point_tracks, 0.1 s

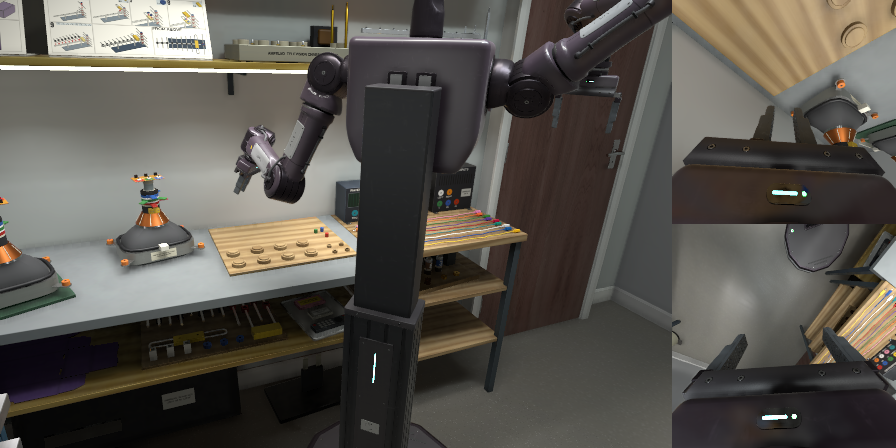R 612 -246 1132, -3 93 36, -84 -22 50, 110. L -335 -123 1584, -45 77 45, -33 32 -89, 27. Base. Camera 661, 3 -93 -36
0: (591.5, 73.9, 1.088)
1: (610.0, 127.5, 1.099)
2: (552.2, 121.6, 1.164)
10: (251.8, 159.3, 1.530)
11: (235.6, 189.6, 1.563)
12: (242.5, 186.2, 1.604)
base: (0.000, 0.000, 0.000)

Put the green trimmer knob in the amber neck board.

0: (591.4, 73.9, 1.088)
1: (609.9, 127.4, 1.099)
2: (552.1, 121.6, 1.164)
10: (267.4, 164.8, 1.555)
11: (250.7, 194.9, 1.583)
12: (256.0, 191.2, 1.625)
